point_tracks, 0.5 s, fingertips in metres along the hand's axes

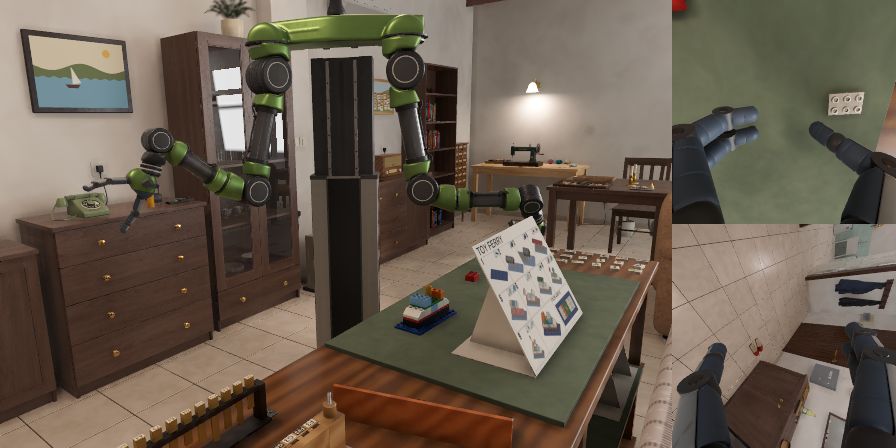R -631 -44 1344, -66 64 -40, -44 -76 -47, 126, tips 0 -75 146, 12 74 147, -12 74 147. L 658 127 1671, -7 96 26, 72 -13 69, 51, tips 0 34 133, 12 -33 134, -12 -33 134. Base. Camera 1350, -3 -98 -20
0: (142.3, 180.9, 1.392)
1: (124.0, 226.9, 1.379)
2: (88.7, 186.0, 1.310)
3 thumb: (0.000, -0.075, 0.146)
4 index: (0.012, 0.074, 0.147)
5 middle: (-0.012, 0.074, 0.147)
10: (532.6, 226.2, 1.640)
11: (531.0, 258.0, 1.695)
12: (521.8, 261.7, 1.647)
13 thumb: (0.000, 0.034, 0.133)
14 index: (0.012, -0.033, 0.134)
15 middle: (-0.012, -0.033, 0.134)
base: (0.000, 0.000, 0.000)

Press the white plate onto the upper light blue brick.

0: (142.4, 180.8, 1.392)
1: (124.1, 226.8, 1.379)
2: (88.8, 185.9, 1.310)
10: (534.3, 226.8, 1.721)
11: (535.0, 257.0, 1.775)
12: (529.6, 261.9, 1.717)
13 thumb: (0.000, 0.036, 0.133)
14 index: (0.012, -0.034, 0.134)
15 middle: (-0.012, -0.034, 0.134)
